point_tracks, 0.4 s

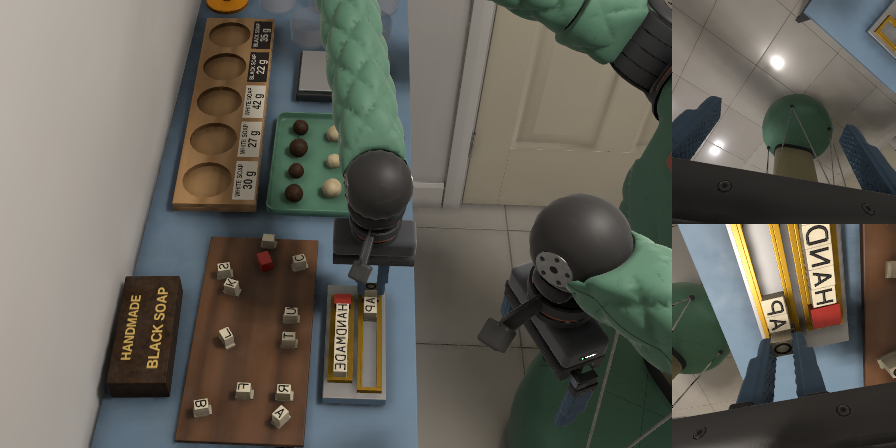R 51 88 1234, -1 66 75, -100 -3 1, 17. L 215 154 911, -1 66 76, -36 -71 61, 110. Camera 1038, 1 -66 -76
0: (374.0, 229.6, 1.144)
1: (382.9, 284.2, 1.234)
2: (357.4, 283.3, 1.234)
10: (558.9, 300.9, 0.821)
11: (506.5, 319.6, 0.951)
12: (568.0, 418.2, 0.872)

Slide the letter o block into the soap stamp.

0: (373.0, 234.5, 1.150)
1: (376.1, 288.3, 1.240)
2: (362.4, 287.8, 1.241)
10: (558.9, 301.0, 0.821)
11: (506.5, 319.8, 0.951)
12: (568.0, 418.4, 0.872)
